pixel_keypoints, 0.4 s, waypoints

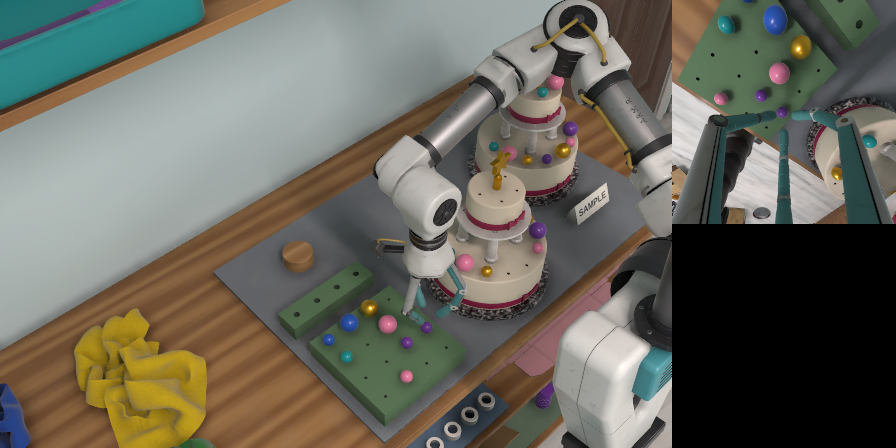R 162 155 1320, 8 66 75, 61 -63 48, 28, tips 0 -20 199, 17 10 199, -18 10 199. Camera 1158, -4 -70 -71

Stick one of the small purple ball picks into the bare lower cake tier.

R590572505581648503598619505t500500500i500500500m499500500
